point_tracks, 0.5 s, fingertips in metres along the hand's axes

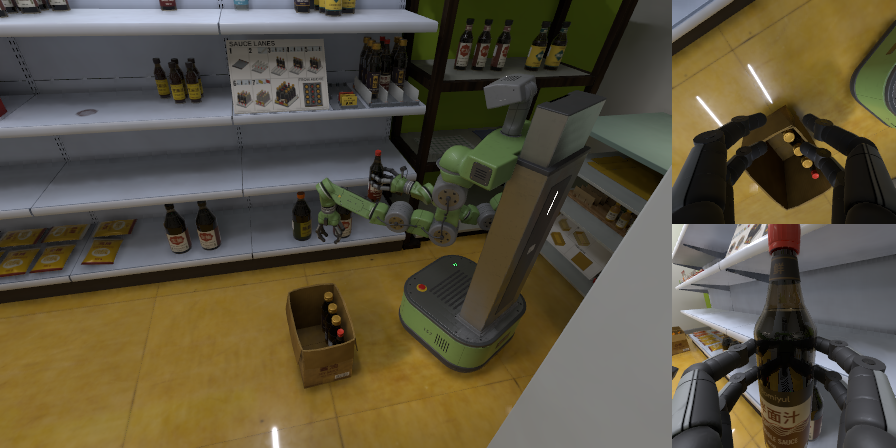R 188 -220 1665, -82 -36 45, 58 -48 66, 57, tips 18 -35 146, 18 39 146, -18 38 146, -18 -35 146. L -23 61 1605, 6 79 60, 95 15 -28, 39, tips 19 28 146, 18 -27 147, -18 -27 146, -18 28 146. Base. Camera 1489, 3 -80 -60
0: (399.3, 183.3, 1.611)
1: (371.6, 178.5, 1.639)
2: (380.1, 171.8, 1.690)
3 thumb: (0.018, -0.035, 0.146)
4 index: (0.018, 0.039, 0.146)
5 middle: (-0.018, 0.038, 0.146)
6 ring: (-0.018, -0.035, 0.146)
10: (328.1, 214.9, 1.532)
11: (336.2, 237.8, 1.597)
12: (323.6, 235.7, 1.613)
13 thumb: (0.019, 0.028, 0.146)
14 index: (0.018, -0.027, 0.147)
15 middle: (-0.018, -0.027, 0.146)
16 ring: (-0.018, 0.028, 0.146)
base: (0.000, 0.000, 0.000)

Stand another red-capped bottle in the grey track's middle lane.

0: (409.0, 156.1, 1.557)
1: (381.9, 149.7, 1.598)
2: (389.8, 145.2, 1.637)
3 thumb: (0.018, 0.002, 0.131)
4 index: (0.018, -0.015, 0.123)
5 middle: (-0.018, -0.015, 0.122)
6 ring: (-0.018, 0.015, 0.122)
10: (322.0, 236.5, 1.490)
11: (335.1, 255.5, 1.561)
12: (321.8, 258.0, 1.567)
14 index: (0.018, -0.028, 0.147)
